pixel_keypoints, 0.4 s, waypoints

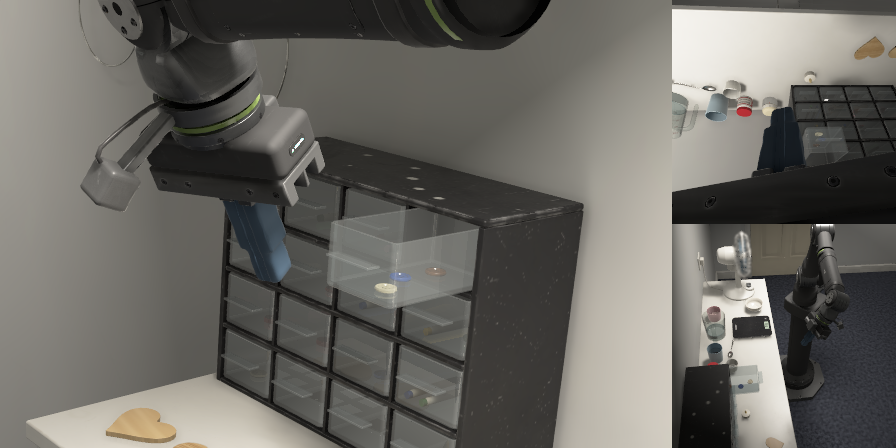R -47 26 800, 24 78 58, -85 -11 51, 0. Camera 546, 7 -97 -25

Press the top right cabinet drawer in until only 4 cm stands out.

R388446678462592670446584671
